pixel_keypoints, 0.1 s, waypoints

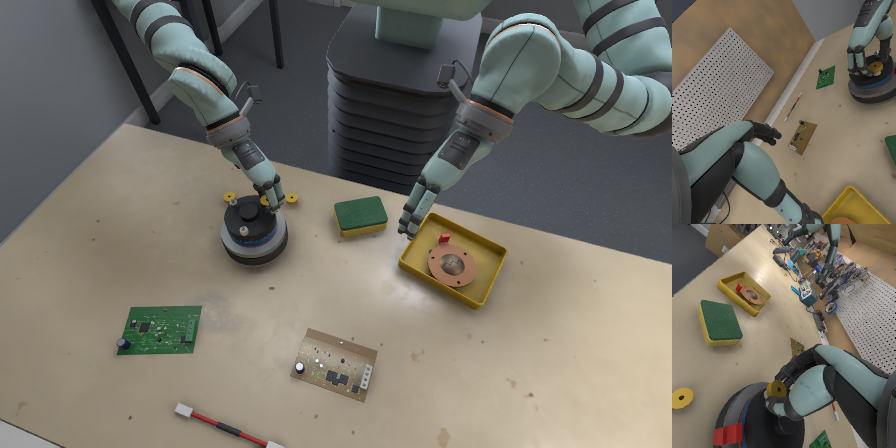R -116 -43 624, -2 57 82, 66 62 -42, 19, tips 13 23 104, 18 56 105, 3 55 105. L 127 -26 507, -2 58 82, 63 -62 46, 81, tips 13 16 100, 18 -95 101, 3 -95 102. Base. Camera 1353, 2 -57 -82

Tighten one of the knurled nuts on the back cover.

R420383500428455495436467505t501514496i500490497m500496499 L614372499608442497571504502t500500500i500499499m500501501 B501500500
